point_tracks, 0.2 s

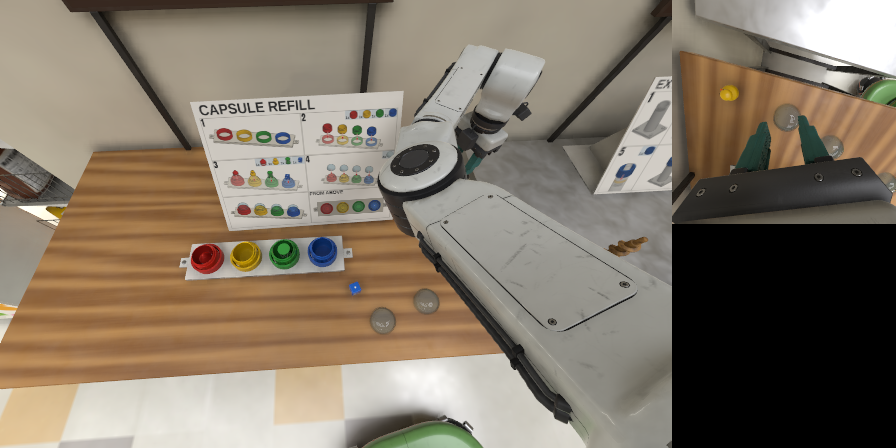R 316 -152 668, 0 48 88, 48 77 -42, 40. Base. Head -15 62. Camera 608, 0 -47 -88
0: (483.5, 124.2, 0.563)
1: (452.3, 154.8, 0.681)
2: (468.4, 170.8, 0.656)
base: (0.000, 0.000, 0.000)
head: (-0.262, 1.081)

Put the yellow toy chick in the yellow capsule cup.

0: (485.7, 112.9, 0.579)
1: (454.4, 144.6, 0.696)
2: (471.0, 159.5, 0.672)
head: (-0.262, 1.079)
